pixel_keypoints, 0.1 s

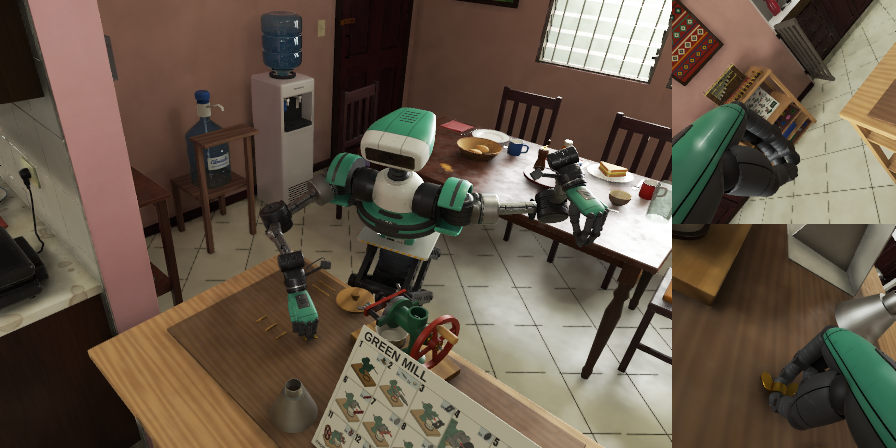R -80 320 1394, -4 85 53, 40 50 -77, 0, tips 15 37 124, 16 56 126, 7 44 67, -9 40 60, -21 39 54. L 633 43 1236, 5 95 31, -34 -28 90, 0, tips 15 -43 124, 23 -52 125, 7 -51 125, -10 -41 60, -21 -40 54. Base. Camera 1026, 4 -85 -52

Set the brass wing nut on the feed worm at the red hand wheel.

R472613498471655500474665496t501512496i502487495m500500497r499501498l500501498 L748456500t500497499i500501500m500502499r500500500l501500501 B500500500
